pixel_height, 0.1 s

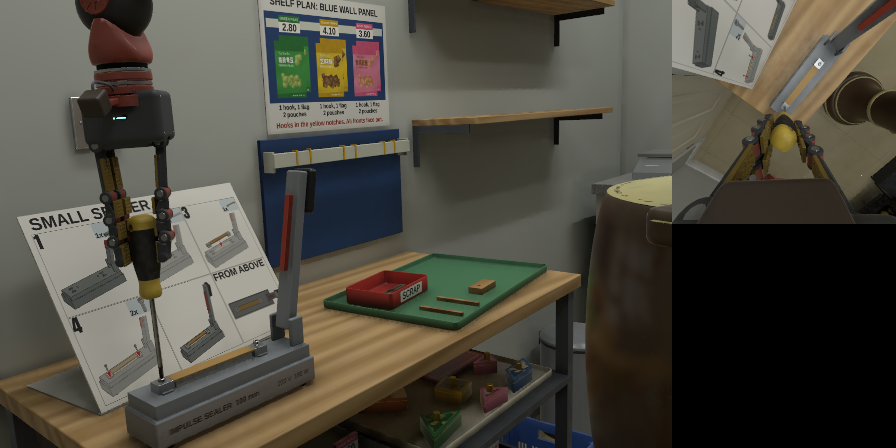R -237 139 734, 2 100 -1, 100 -2 -5, 32. Camera 380, -1 17 99, 100 5 0

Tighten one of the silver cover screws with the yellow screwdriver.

R142244243500449501491
